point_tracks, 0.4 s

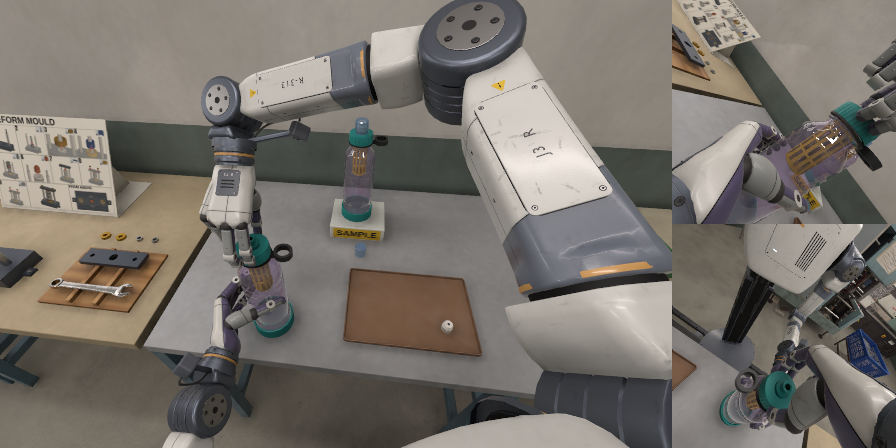R -146 36 492, 1 72 70, -8 69 -72, 50, tips 16 15 124, 24 80 126, 5 79 125, -11 43 56, -22 42 51. L -148 129 583, 71 -51 49, 70 50 -50, 77, tips 16 3 126, 21 -90 127, 5 -90 126, -12 -90 122, -27 -89 109. Base. Head -25 44. Camera 633, 0 -72 -69
0: (232.7, 187.8, 0.409)
1: (256.3, 229.3, 0.517)
2: (244.4, 259.5, 0.467)
3: (0.016, 0.015, 0.124)
4: (0.024, 0.080, 0.126)
5: (0.005, 0.079, 0.125)
6: (-0.011, 0.043, 0.056)
7: (-0.022, 0.042, 0.051)
10: (208.5, 326.1, 0.524)
11: (277.1, 301.2, 0.558)
12: (249.6, 272.0, 0.607)
13: (0.016, 0.003, 0.126)
14: (0.021, -0.090, 0.127)
15: (0.005, -0.090, 0.126)
16: (-0.012, -0.090, 0.122)
17: (-0.027, -0.089, 0.109)
base: (0.000, 0.000, 0.000)
head: (-0.434, 0.767)

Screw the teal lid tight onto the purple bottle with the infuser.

0: (234.3, 188.0, 0.412)
1: (265.7, 236.0, 0.509)
2: (236.4, 252.4, 0.481)
3: (0.016, 0.014, 0.124)
4: (0.024, 0.081, 0.126)
5: (0.006, 0.080, 0.125)
10: (208.9, 326.9, 0.527)
11: (274.9, 299.5, 0.564)
12: (251.9, 275.1, 0.606)
13: (0.012, -0.022, 0.128)
14: (0.021, -0.080, 0.127)
15: (0.005, -0.079, 0.125)
16: (-0.011, -0.084, 0.122)
17: (-0.027, -0.086, 0.110)
